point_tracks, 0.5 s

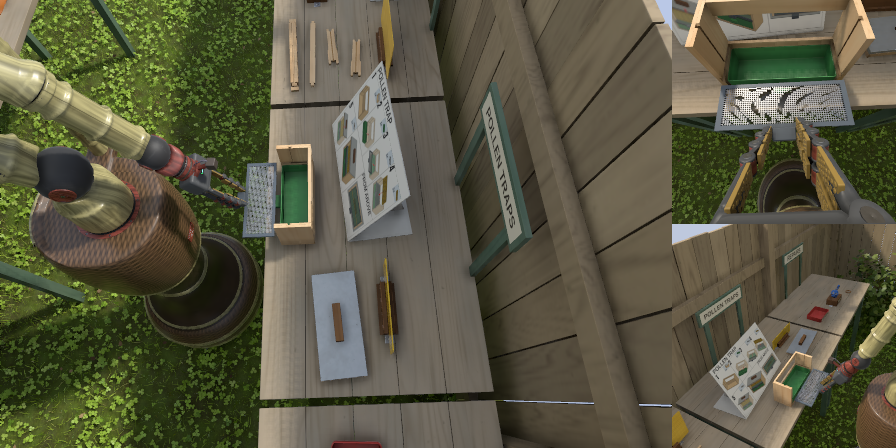R -287 -83 1194, 55 31 77, 3 92 -39, 39. Base. Camera 1990, -4 -39 -92
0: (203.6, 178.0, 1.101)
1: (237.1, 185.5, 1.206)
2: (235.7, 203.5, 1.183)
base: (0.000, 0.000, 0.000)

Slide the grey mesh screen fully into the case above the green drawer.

0: (217.9, 177.1, 1.099)
1: (250.0, 190.4, 1.196)
2: (249.7, 196.6, 1.188)
